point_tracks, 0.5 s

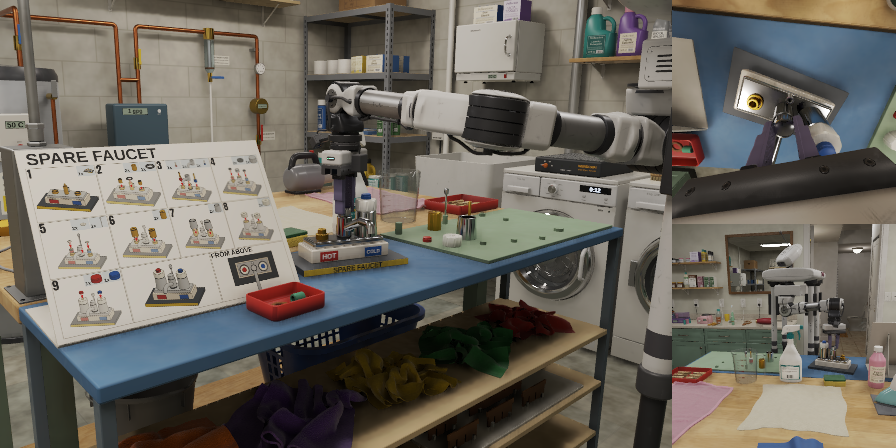R 18 -35 1250, -1 98 21, 52 -17 84, 27. Base. Camera 1208, 1 -98 -21
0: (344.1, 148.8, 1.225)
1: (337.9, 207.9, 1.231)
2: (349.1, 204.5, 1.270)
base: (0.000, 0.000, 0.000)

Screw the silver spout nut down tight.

0: (344.1, 148.7, 1.225)
1: (335.9, 208.3, 1.224)
2: (350.9, 203.9, 1.276)
